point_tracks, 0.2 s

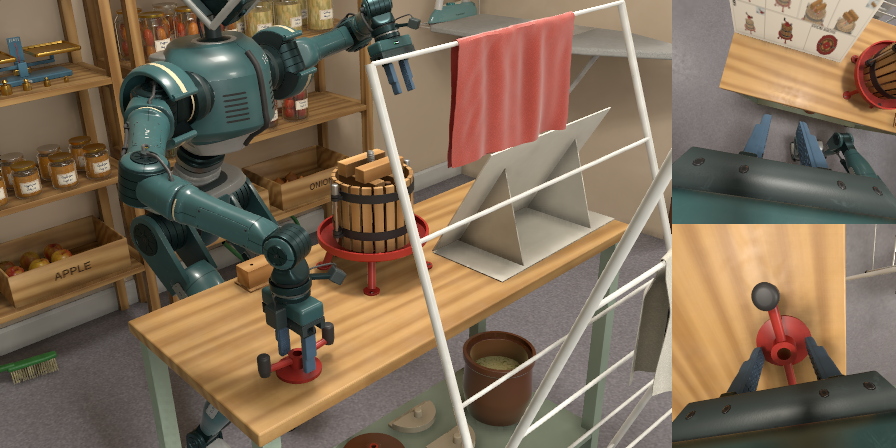R -67 225 1279, 5 90 42, 65 29 -70, 58. L 166 -335 1849, 32 94 10, -74 31 -59, 36. Base. Camera 768, -5 -91 -42
0: (290.5, 294.1, 1.228)
1: (281.9, 345.8, 1.306)
2: (310.0, 364.9, 1.252)
10: (387.2, 39.4, 1.837)
11: (394.6, 88.9, 1.832)
12: (410.4, 84.2, 1.865)
base: (0.000, 0.000, 0.000)

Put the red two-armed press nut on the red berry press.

0: (290.5, 294.6, 1.229)
1: (281.9, 346.2, 1.307)
2: (310.0, 365.4, 1.252)
